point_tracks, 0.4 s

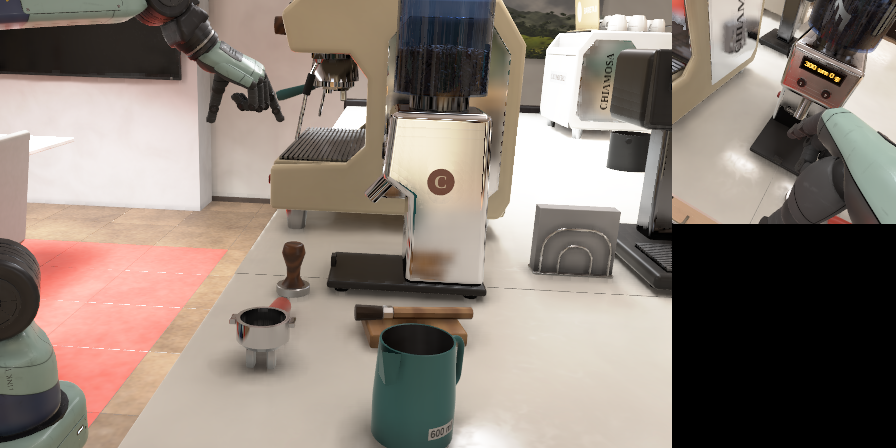R -154 -185 1132, 0 81 59, 100 -2 3, 72, tips 15 -12 123, 16 105 124, 6 44 79, -10 39 71, -21 38 66. Camera 409, 3 -96 -26
0: (239.1, 47.4, 1.061)
1: (218.0, 115.4, 1.130)
2: (271.7, 114.7, 1.133)
3: (0.015, -0.012, 0.123)
4: (0.016, 0.105, 0.124)
5: (0.006, 0.044, 0.079)
6: (-0.010, 0.039, 0.071)
7: (-0.021, 0.038, 0.066)

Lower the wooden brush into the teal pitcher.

0: (243.0, 54.5, 1.050)
1: (228.9, 121.8, 1.123)
2: (271.5, 120.3, 1.125)
3: (0.015, 0.002, 0.124)
4: (0.015, 0.092, 0.125)
5: (0.006, 0.044, 0.074)
6: (-0.010, 0.040, 0.066)
7: (-0.021, 0.040, 0.060)
